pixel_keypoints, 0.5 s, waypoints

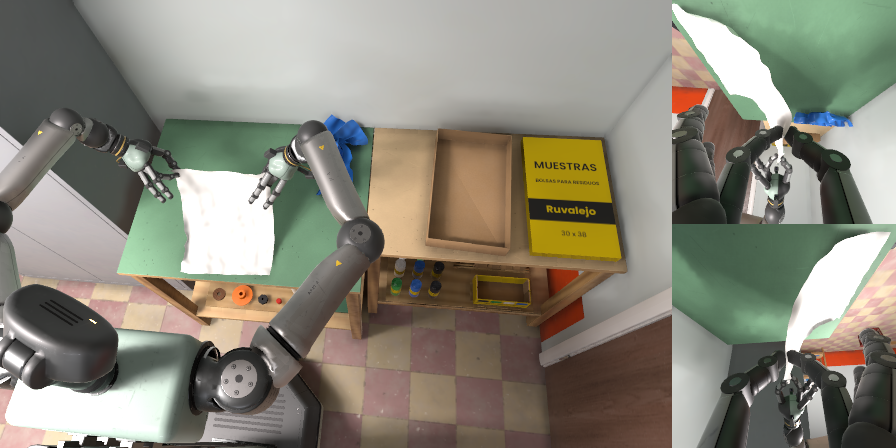R -205 -137 1306, -61 27 75, -11 90 -41, 0, tips 0 -5 146, 23 88 140, 0 10 148, -23 88 140. L -474 -154 1338, 70 36 61, 11 -90 41, 0, tips 0 8 146, 23 -88 140, 0 -7 149, -23 -89 140. Base. Camera 2150, -6 -43 -90

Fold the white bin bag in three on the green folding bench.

R448438479425452479423465476t500507497i500500500m500489495r500500500 L290424479334444479331457476t500494498i500500500m500512495r500501500 B500500500
